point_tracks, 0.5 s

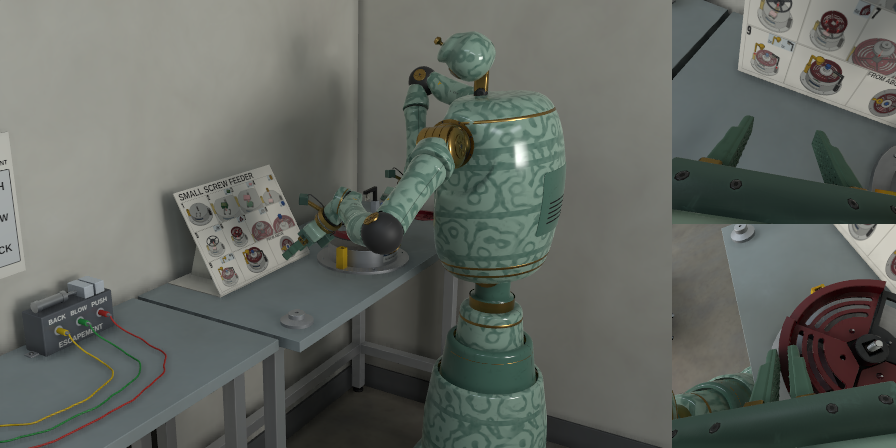R 150 9 2249, -45 84 -29, -76 -19 62, 11. L -110 70 2047, -65 58 49, 41 -27 87, 70. Base. Camera 784, 0 -96 -29
0: (403.9, 191.9, 2.284)
1: (390.7, 227.1, 2.239)
2: (382.1, 225.0, 2.259)
10: (322.8, 223.2, 1.989)
11: (301.2, 244.2, 2.086)
12: (285.8, 254.4, 2.008)
base: (0.000, 0.000, 0.000)

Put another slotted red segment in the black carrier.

0: (404.0, 194.6, 2.287)
1: (389.2, 229.4, 2.246)
2: (383.7, 228.0, 2.258)
10: (322.8, 223.2, 1.989)
11: (301.2, 244.2, 2.087)
12: (285.8, 254.4, 2.009)
